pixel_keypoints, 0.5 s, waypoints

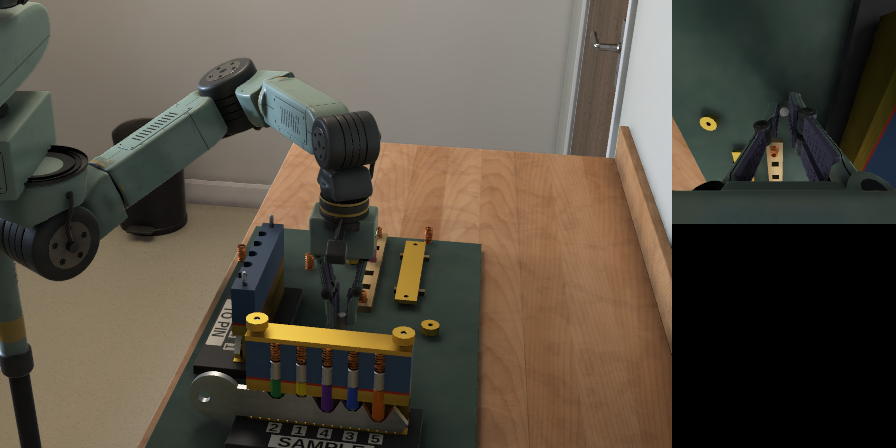R 9 116 1321, -1 90 44, -99 -7 12, 12. Base. Camera 744, 2 -90 -44

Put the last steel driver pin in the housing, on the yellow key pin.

R450406443462536446441533445 B500500500
